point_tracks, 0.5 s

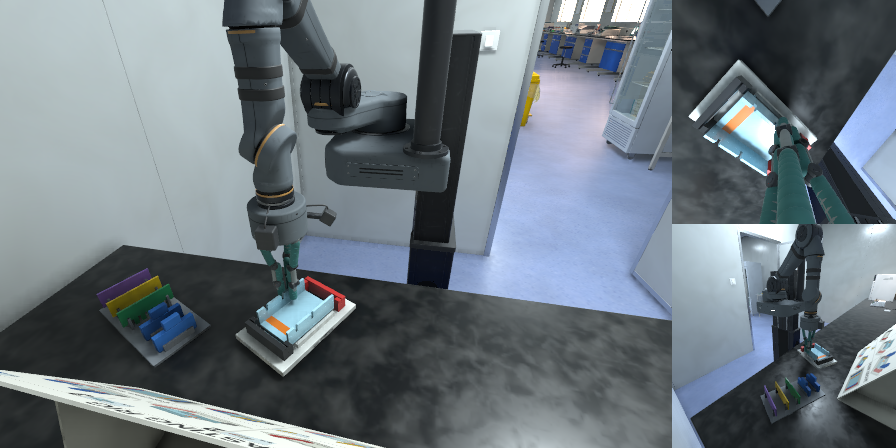R -95 132 677, 3 86 50, -77 -30 57, 11. Base. Camera 505, -4 -86 -51
0: (280.5, 238.8, 0.616)
1: (292.8, 292.6, 0.668)
2: (282.2, 286.3, 0.685)
base: (0.000, 0.000, 0.000)

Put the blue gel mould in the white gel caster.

0: (281.0, 242.3, 0.620)
1: (291.4, 294.4, 0.675)
2: (284.3, 290.2, 0.687)
